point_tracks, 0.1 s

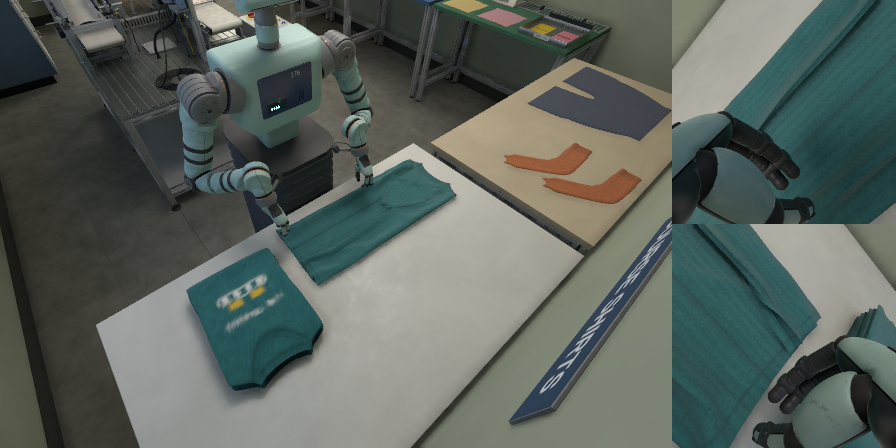R -183 14 1082, -11 51 85, 62 71 -34, 18, tips 13 24 104, 17 54 105, 3 55 105. L 94 -156 1215, -11 51 85, -62 -71 34, 17, tips 13 -25 104, 17 -55 105, 4 -55 105. Base. Camera 928, 0 -62 -78
0: (278.6, 207.4, 0.980)
1: (276.7, 223.3, 1.089)
2: (283.1, 231.4, 1.076)
3: (0.013, 0.024, 0.104)
4: (0.017, 0.054, 0.105)
5: (0.003, 0.055, 0.105)
10: (366.5, 159.3, 1.112)
11: (357.0, 177.7, 1.221)
12: (363.5, 184.4, 1.208)
13: (0.013, -0.025, 0.104)
14: (0.017, -0.055, 0.105)
15: (0.004, -0.055, 0.105)
base: (0.000, 0.000, 0.000)

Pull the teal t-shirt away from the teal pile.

0: (278.5, 207.4, 0.980)
1: (276.5, 223.2, 1.089)
2: (283.0, 231.4, 1.076)
3: (0.012, 0.024, 0.104)
4: (0.017, 0.055, 0.105)
10: (366.4, 159.3, 1.112)
11: (356.8, 177.7, 1.221)
12: (363.3, 184.4, 1.208)
13: (0.013, -0.024, 0.104)
14: (0.017, -0.055, 0.106)
base: (-0.006, -0.038, 0.000)
